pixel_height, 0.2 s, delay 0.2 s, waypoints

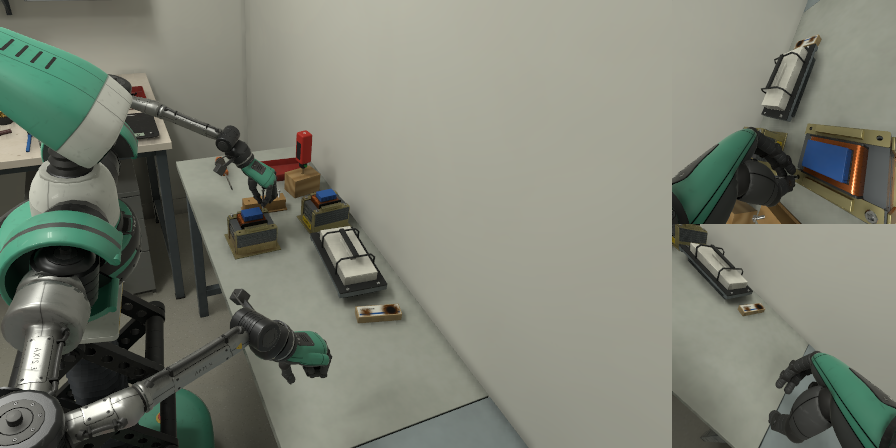R 3 814 617, 0 100 0, 84 0 54, 30, tips 15 25 124, 24 69 126, 6 70 125, -10 40 66, -22 39 59. L -151 883 1291, 0 98 19, -97 -5 26, 0, tips 15 -40 124, 24 -53 125, 7 -55 126, -10 -40 64, -21 -39 58. Base. Camera 1005, 5 59 80, 100 -8 0

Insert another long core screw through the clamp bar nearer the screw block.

R301372191500499500499t500500500m500499500r500500500l500500500 L262200122514480498501t500499500i500499500m500501499r500500500l500500501 B500500500
